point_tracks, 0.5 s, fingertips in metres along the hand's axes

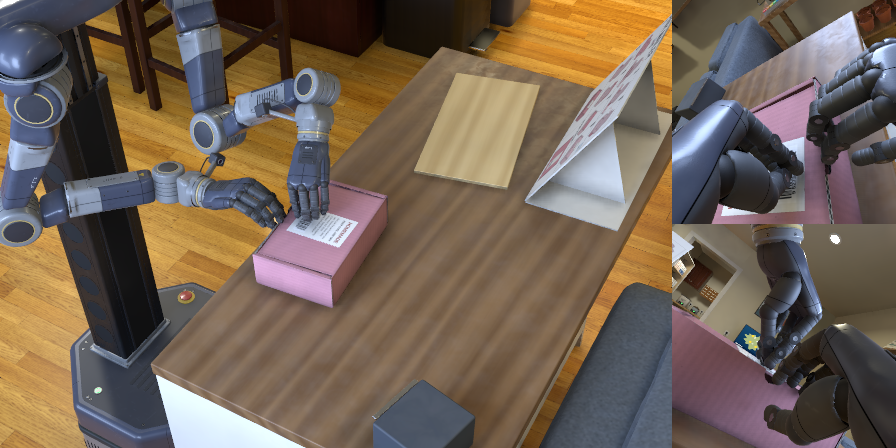R -119 -10 1875, 76 65 5, 44 -45 -78, 24, tips 15 29 125, 21 65 126, 3 72 127, -13 65 121, -27 67 109. L -64 -22 1848, 2 83 56, 17 -56 81, 0, tips 12 -48 119, 24 -46 124, 2 -53 126, -12 -51 122, -27 -53 109. Base. Camera 1320, -4 -73 -68
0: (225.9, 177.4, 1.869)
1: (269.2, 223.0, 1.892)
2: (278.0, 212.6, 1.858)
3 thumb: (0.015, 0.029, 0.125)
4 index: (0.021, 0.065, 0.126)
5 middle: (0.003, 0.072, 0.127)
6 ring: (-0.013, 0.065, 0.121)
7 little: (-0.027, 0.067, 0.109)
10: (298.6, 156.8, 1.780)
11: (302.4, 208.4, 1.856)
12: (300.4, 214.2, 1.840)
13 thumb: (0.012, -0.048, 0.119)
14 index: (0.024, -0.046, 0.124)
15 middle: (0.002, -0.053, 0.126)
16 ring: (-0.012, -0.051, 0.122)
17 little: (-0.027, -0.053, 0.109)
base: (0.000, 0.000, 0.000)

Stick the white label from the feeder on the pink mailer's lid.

0: (227.7, 179.7, 1.866)
1: (269.2, 226.6, 1.892)
2: (279.1, 216.5, 1.857)
3 thumb: (0.015, 0.019, 0.125)
4 index: (0.020, 0.074, 0.125)
5 middle: (0.004, 0.056, 0.121)
6 ring: (-0.013, 0.075, 0.121)
7 little: (-0.027, 0.077, 0.109)
10: (299.2, 152.6, 1.774)
11: (302.6, 204.3, 1.850)
12: (300.5, 210.3, 1.834)
13 thumb: (0.011, -0.036, 0.122)
14 index: (0.025, -0.055, 0.127)
15 middle: (0.003, -0.057, 0.127)
16 ring: (-0.012, -0.057, 0.122)
17 little: (-0.028, -0.058, 0.110)
